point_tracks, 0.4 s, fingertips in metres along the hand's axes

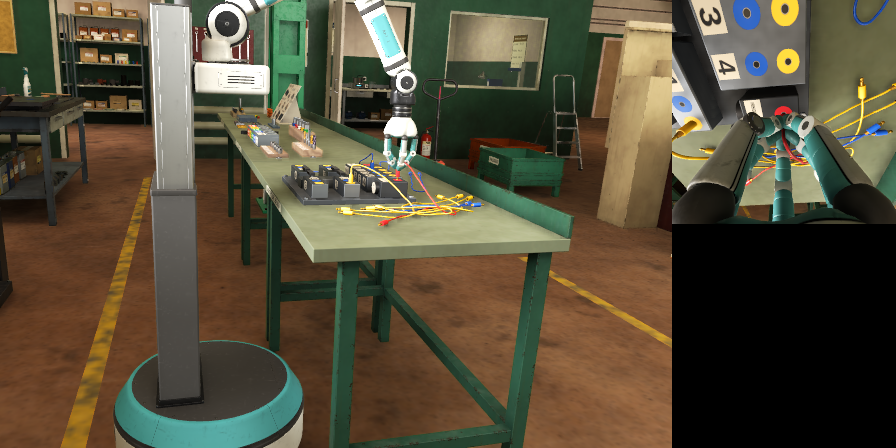R 195 -185 1780, -4 96 27, 72 21 -66, 6, tips 0 -11 147, 9 -6 148, 4 7 145, -8 9 148, -9 -4 145. Base. Camera 1259, 4 -96 -26
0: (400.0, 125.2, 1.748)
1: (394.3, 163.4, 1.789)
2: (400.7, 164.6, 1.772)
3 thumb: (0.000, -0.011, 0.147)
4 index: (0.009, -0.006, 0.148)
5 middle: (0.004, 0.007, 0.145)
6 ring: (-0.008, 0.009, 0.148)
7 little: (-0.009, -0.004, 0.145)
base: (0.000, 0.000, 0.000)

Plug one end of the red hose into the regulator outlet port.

0: (399.4, 129.7, 1.752)
1: (394.3, 167.8, 1.790)
2: (399.3, 168.7, 1.777)
3 thumb: (0.000, -0.006, 0.146)
4 index: (0.006, -0.005, 0.147)
5 middle: (0.000, 0.004, 0.143)
6 ring: (-0.005, 0.006, 0.146)
7 little: (-0.007, -0.002, 0.143)
